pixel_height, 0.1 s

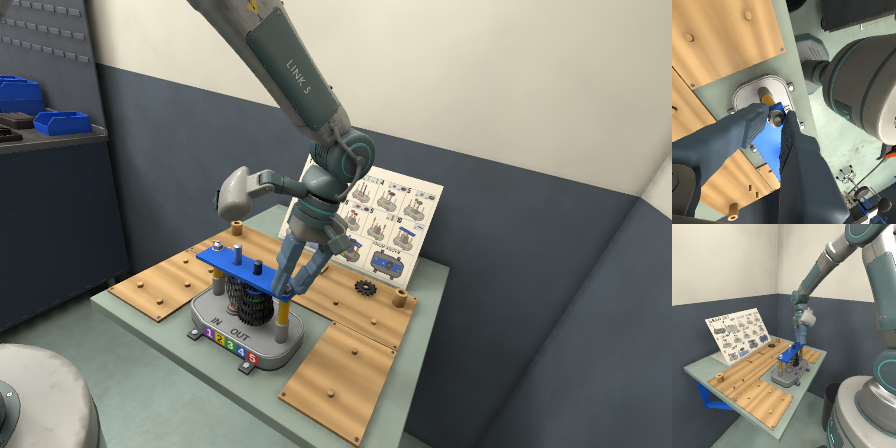R -40 349 423, -27 95 -14, -85 -30 -43, 21. Base. Camera 503, 7 45 89, 99 -16 0

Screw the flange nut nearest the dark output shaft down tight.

R280287151499500501486
